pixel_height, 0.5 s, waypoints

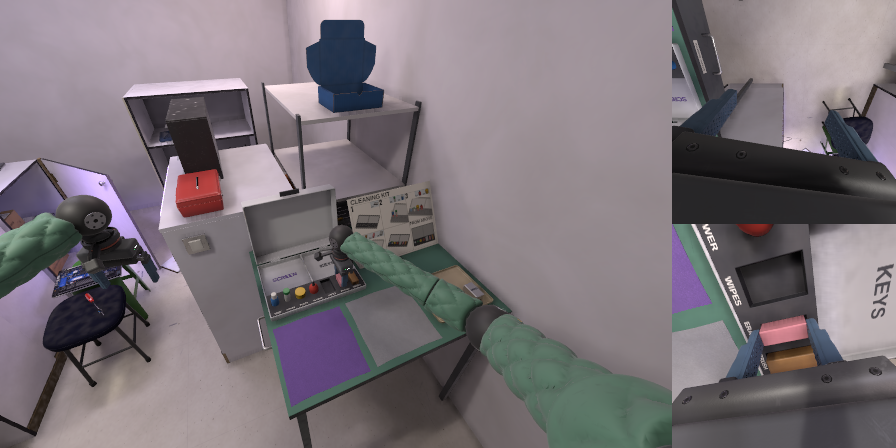R 22 807 705, 0 100 0, -39 0 92, 54. L -538 545 467, 0 100 0, -98 0 -17, 110. Base. Head -10 37. Camera 853, 0 61 79, 100 0 0

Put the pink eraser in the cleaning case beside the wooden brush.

R340278038500499501496 L129279307 B500500500
